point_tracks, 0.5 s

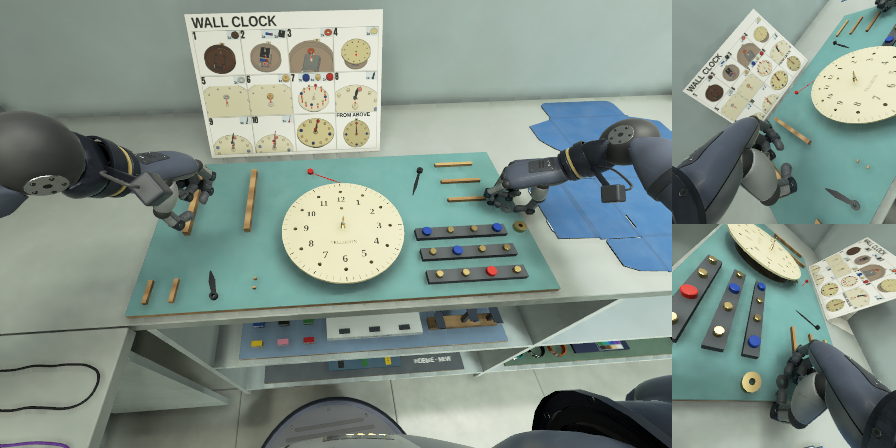R 363 -32 659, -1 60 80, -94 -27 20, 13, tips 17 26 106, 18 65 108, 6 43 75, -9 40 66, -22 39 60. L -220 -20 485, 0 60 80, -36 75 -56, 11, tips 17 -29 107, 18 -65 108, 7 -44 74, -10 -41 66, -21 -39 60. Camera 517, 0 -60 -80
0: (532.8, 166.7, 0.562)
1: (511.6, 210.1, 0.656)
2: (495.6, 206.1, 0.662)
3: (0.017, 0.026, 0.106)
4: (0.018, 0.065, 0.108)
5: (0.006, 0.043, 0.075)
6: (-0.009, 0.040, 0.066)
7: (-0.022, 0.039, 0.060)
10: (162.2, 151.0, 0.389)
11: (190.5, 217.7, 0.476)
12: (202.3, 203.6, 0.494)
13: (0.017, -0.029, 0.107)
14: (0.018, -0.065, 0.108)
15: (0.007, -0.044, 0.074)
16: (-0.010, -0.041, 0.066)
17: (-0.021, -0.039, 0.060)

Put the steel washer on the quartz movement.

0: (532.6, 167.4, 0.564)
1: (509.4, 210.1, 0.658)
2: (497.7, 207.2, 0.662)
3: (0.017, 0.031, 0.106)
4: (0.018, 0.057, 0.107)
7: (-0.021, 0.039, 0.060)
10: (162.6, 150.9, 0.389)
11: (190.7, 217.6, 0.477)
12: (202.6, 203.5, 0.494)
13: (0.018, -0.029, 0.107)
16: (-0.010, -0.040, 0.066)
